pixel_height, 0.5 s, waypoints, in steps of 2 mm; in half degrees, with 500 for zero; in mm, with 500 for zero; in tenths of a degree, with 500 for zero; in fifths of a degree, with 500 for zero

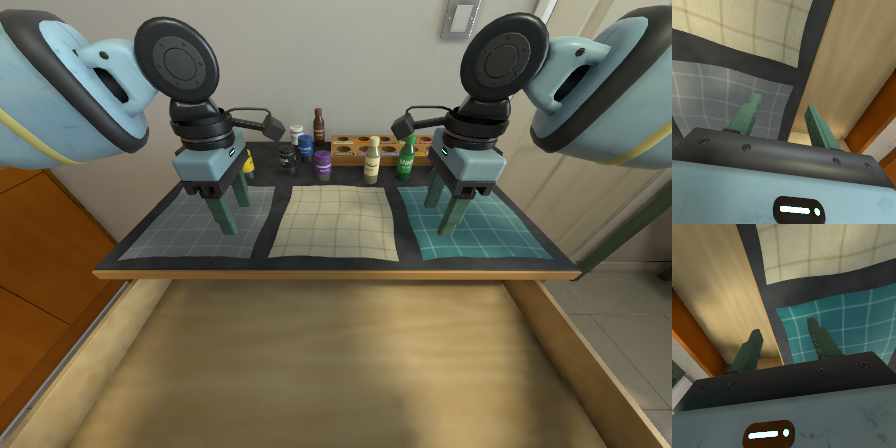R 170 236 288, -1 100 -1, 1 1 100, 63. L -167 239 293, -1 100 -1, -1 -1 -100, 62. Base. Head 0 42. Camera 1186, 0 67 74, 100 0 0

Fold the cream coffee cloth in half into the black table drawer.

R402204460501501500497 L272202459500501500500
